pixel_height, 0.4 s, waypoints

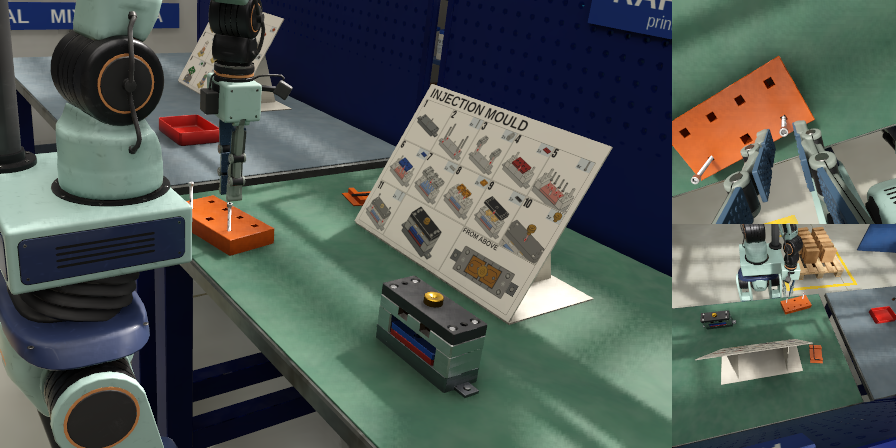R -145 435 1175, -1 100 0, 47 0 -89, 23. Base. Camera 548, 3 39 92, 100 -8 0

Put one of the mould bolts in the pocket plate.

R229196092 B500500500
